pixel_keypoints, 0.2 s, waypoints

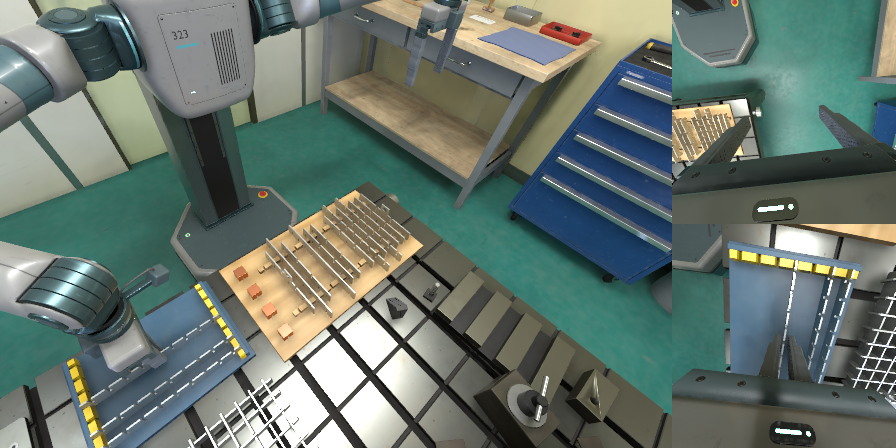R -341 248 564, -7 63 77, 66 61 -44, 13. L 248 -419 835, -8 63 77, 72 -50 48, 128. Base. Camera 662, 8 -63 -77

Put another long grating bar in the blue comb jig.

R285645451313672460320694459 L602202500
